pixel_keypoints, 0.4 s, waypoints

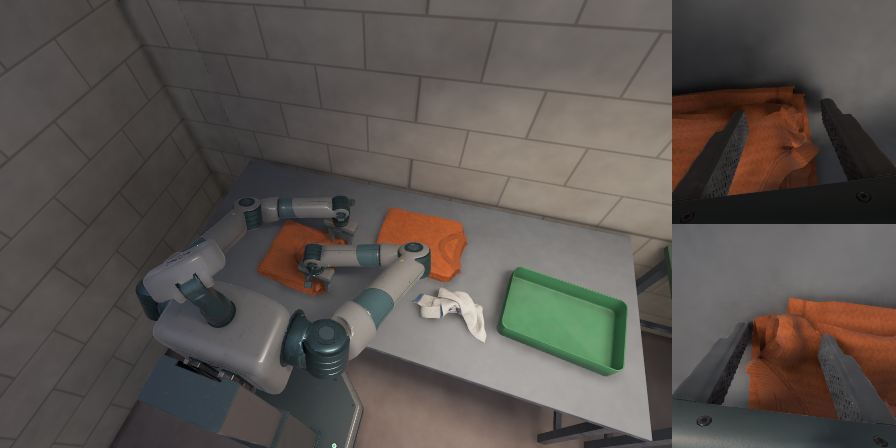R -69 250 1444, 2 55 84, -91 -33 24, 70. L 23 79 1554, 3 55 83, 91 33 -24, 72. Base. Camera 1342, -10 -57 -81

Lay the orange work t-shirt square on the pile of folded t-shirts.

R480573506 L503505506 B500500500
